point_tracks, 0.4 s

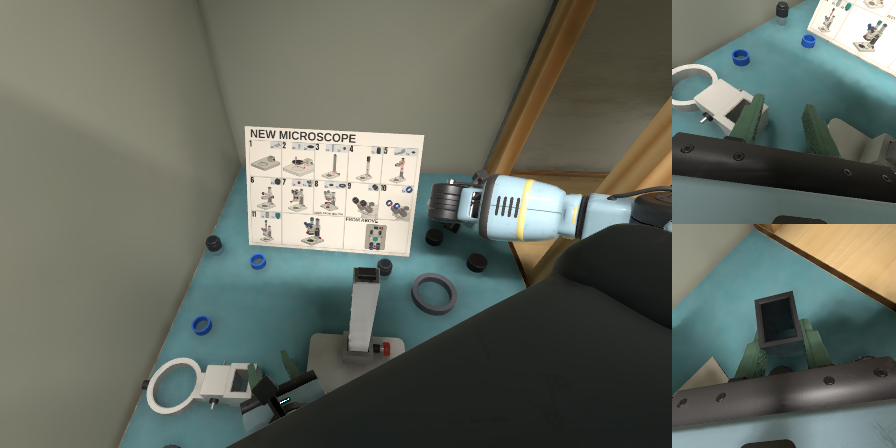R 313 -32 792, 46 4 89, 76 50 -42, 36. L -112 239 526, -42 -24 88, 90 -26 36, 46. Base. Head -26 47. Camera 647, 0 -68 -73
0: (452.2, 206.4, 0.685)
1: (448.1, 205.2, 0.803)
2: (468.6, 215.8, 0.780)
10: (289.2, 421.4, 0.420)
11: (287.0, 356.6, 0.537)
12: (249.1, 373.2, 0.514)
base: (0.000, 0.000, 0.000)
head: (-0.454, 0.820)

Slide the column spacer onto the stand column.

0: (449.0, 188.2, 0.662)
1: (445.8, 188.1, 0.778)
2: (462.3, 198.8, 0.762)
10: (289.4, 421.5, 0.421)
11: (287.2, 356.7, 0.537)
12: (249.3, 373.3, 0.514)
